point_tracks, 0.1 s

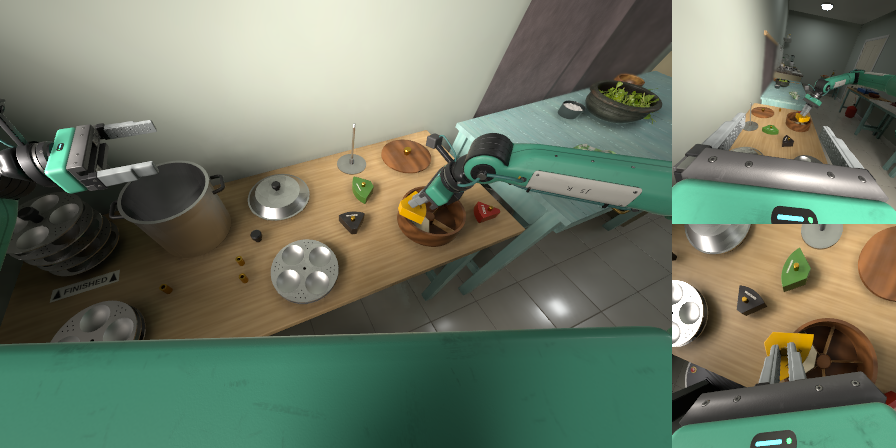R 209 -62 644, -35 29 89, 62 -64 45, 12. L -328 -135 428, 91 -29 28, 40 76 -51, 110. Camera 639, 0 -57 -82
0: (450.2, 178.9, 0.537)
1: (412.0, 203.1, 0.637)
2: (417.7, 195.8, 0.651)
10: (61.6, 160.3, 0.394)
11: (146.7, 169.8, 0.395)
12: (146.2, 124.6, 0.461)

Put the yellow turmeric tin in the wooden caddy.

0: (457.8, 169.4, 0.554)
1: (419.7, 196.7, 0.649)
2: (421.4, 191.6, 0.660)
10: (61.4, 160.4, 0.394)
11: (146.6, 169.8, 0.395)
12: (146.0, 124.6, 0.461)
